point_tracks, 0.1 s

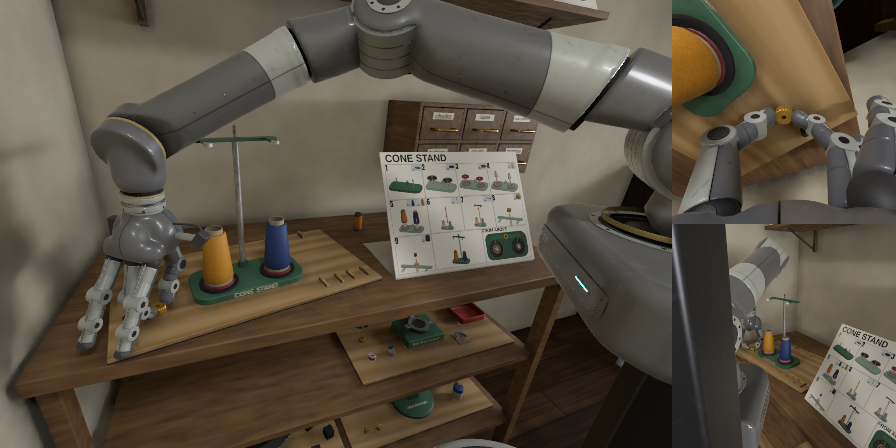R -316 137 564, -10 92 38, -17 36 -92, 20, tips 0 -23 176, 30 111 167, 0 20 178, -30 111 168. Base. Camera 1170, 5 -92 -38
0: (147.9, 239.2, 0.518)
1: (163.6, 293.9, 0.582)
2: (148.2, 307.0, 0.546)
3: (0.000, -0.023, 0.176)
4: (0.030, 0.111, 0.167)
5: (0.000, 0.020, 0.178)
6: (-0.030, 0.111, 0.168)
base: (0.000, 0.000, 0.000)

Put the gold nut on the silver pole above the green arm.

0: (147.9, 239.1, 0.518)
1: (160.8, 296.1, 0.575)
2: (151.2, 304.3, 0.553)
3: (0.000, -0.018, 0.174)
4: (0.030, 0.103, 0.172)
5: (0.000, 0.013, 0.175)
6: (-0.030, 0.103, 0.173)
